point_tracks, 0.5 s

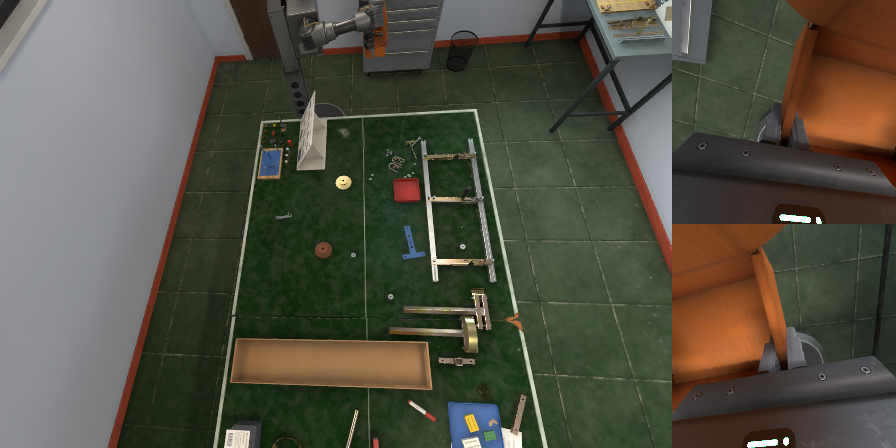R 262 -1201 1982, 31 34 89, 6 93 -37, 9. L 250 -1395 2059, 30 33 89, 6 93 -37, 9. Base. Camera 1584, -10 -37 -93
0: (368.6, 37.6, 1.875)
1: (371.8, 51.9, 1.987)
2: (372.2, 54.8, 1.976)
10: (365.6, 17.1, 1.952)
11: (369.1, 34.6, 2.054)
12: (368.7, 31.9, 2.065)
base: (0.000, 0.000, 0.000)

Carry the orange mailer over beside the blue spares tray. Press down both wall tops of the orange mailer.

0: (368.5, 37.6, 1.875)
1: (371.8, 52.1, 1.986)
2: (372.2, 54.6, 1.977)
10: (365.6, 17.1, 1.952)
11: (369.1, 34.2, 2.055)
12: (368.8, 32.3, 2.063)
base: (0.148, -0.001, -0.019)
